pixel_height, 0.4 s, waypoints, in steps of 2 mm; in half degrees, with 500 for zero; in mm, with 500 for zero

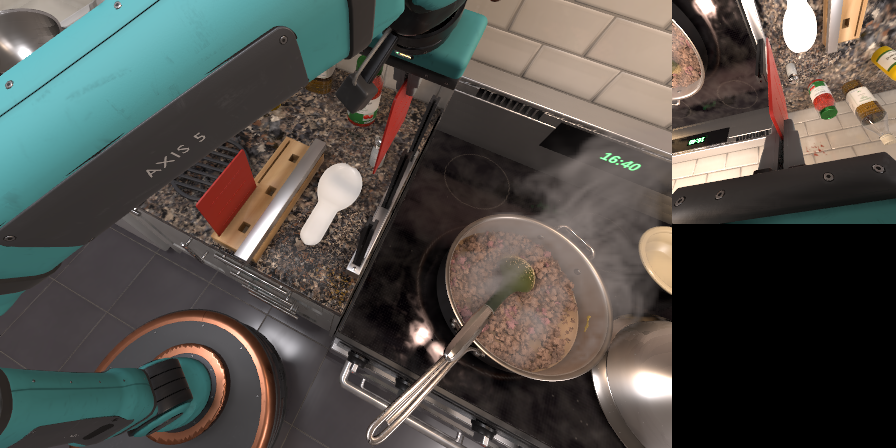R 105 264 325, 21 88 43, -89 -1 46, 3. Camera 1512, 5 90 43, 100 -5 0

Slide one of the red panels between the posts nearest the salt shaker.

R454048632500500500497
